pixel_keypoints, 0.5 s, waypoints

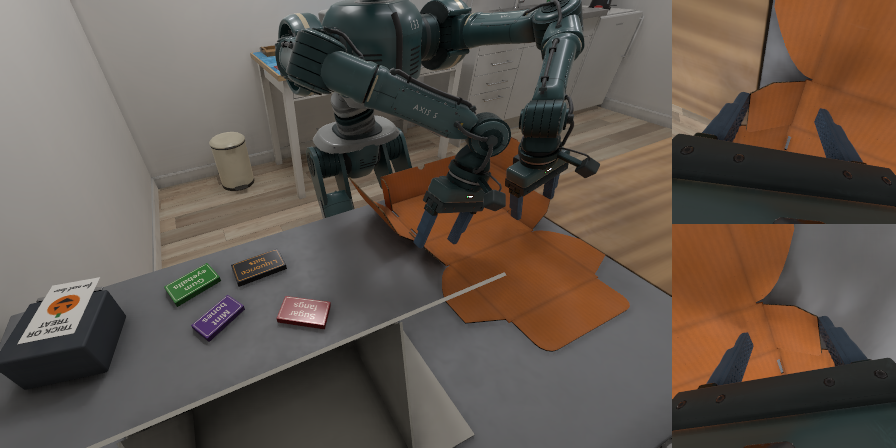R 198 28 644, -22 83 51, -88 5 -47, 78. L 425 -45 718, 32 66 68, -85 51 -10, 78. Base. Camera 489, -5 -78 -63

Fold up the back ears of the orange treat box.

R627435498619514498584521503 L699401497675483498709453498 B500500500
